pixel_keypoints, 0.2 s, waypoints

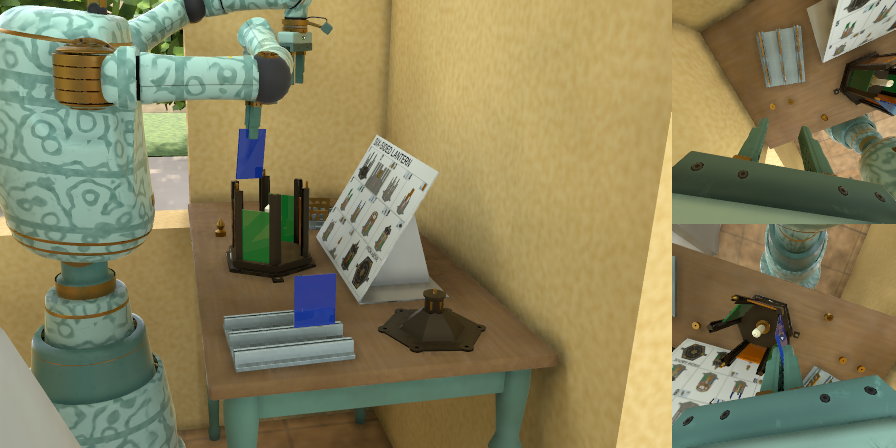R -192 -206 1579, -10 97 23, -69 -23 69, 3. L -108 -379 1825, -3 96 29, -40 25 -88, 43. Base. Camera 1336, 2 -96 -29

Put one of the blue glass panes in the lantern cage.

R414288495415369500411368497 L459213500 B500501500
